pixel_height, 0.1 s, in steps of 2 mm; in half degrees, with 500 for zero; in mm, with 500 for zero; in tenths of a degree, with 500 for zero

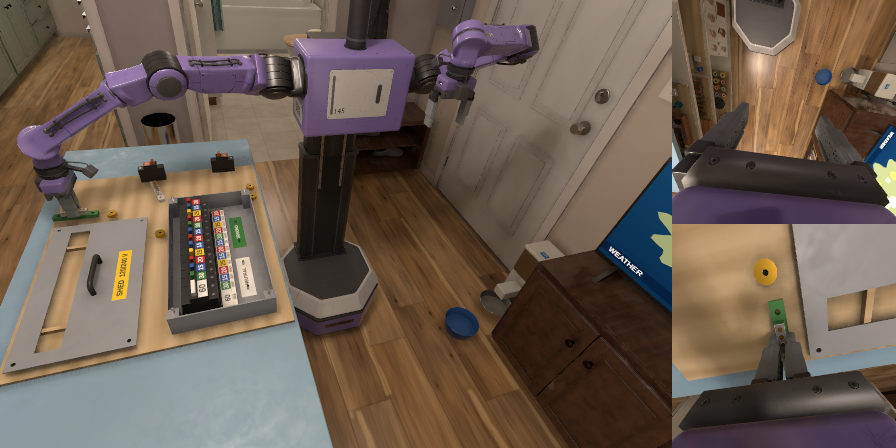R -666 695 774, 0 100 0, 28 0 -96, 11. L 349 427 966, 0 100 0, 95 0 31, 94. Base. Camera 1562, 6 66 75, 100 -9 0

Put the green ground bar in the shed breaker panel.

R065191465500501500489 L444120567500500500500 B500500500
